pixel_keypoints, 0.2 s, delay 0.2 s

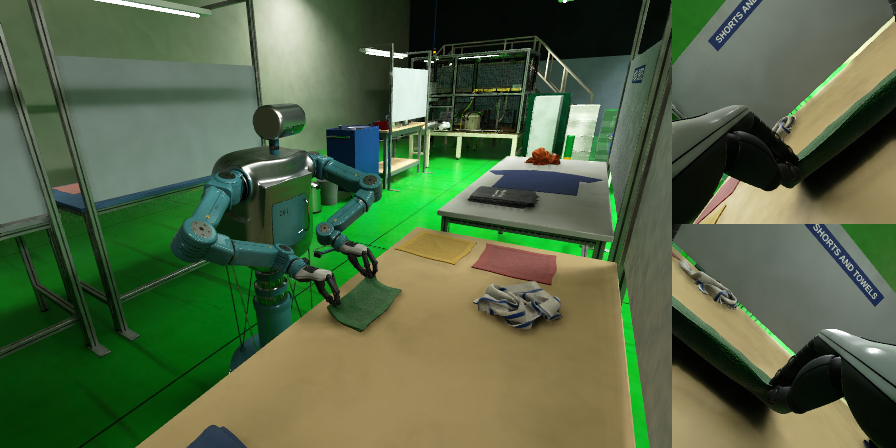R -2 231 1075, 48 88 -2, 66 -38 -65, 0, tips 16 36 125, 21 50 126, 6 49 125. L 115 172 1231, 48 88 -1, -67 37 64, 0, tips 15 -36 125, 21 -49 125, 4 -51 125. Base. Camera 1435, -3 -94 -34

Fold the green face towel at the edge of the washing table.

R470565523487618522491615522t505541479i497473486m499488493 L507530520522577519526574519t506460478i497525486m501514492 B500500500
